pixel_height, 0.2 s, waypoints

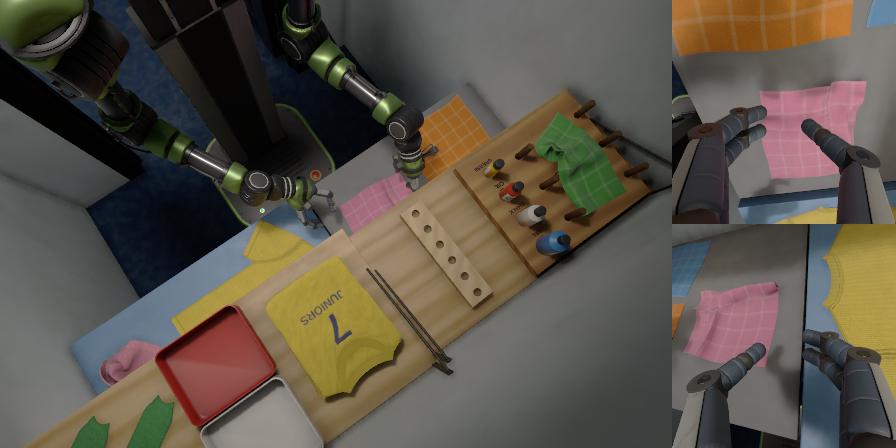R -37 1294 272, 57 72 -40, -70 17 -69, 40, tips 0 -29 145, 12 28 147, -12 28 147. L 202 1304 394, 1 100 -3, 39 -4 -92, 38, tips 0 28 145, 12 -27 147, -12 -27 147. Base. Camera 1376, 0 98 19, 100 0 0

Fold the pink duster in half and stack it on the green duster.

R325214079492484509501t500499500i500501500m500500500 L404175072500500500501t500500500i500499500m500499500 B500500500
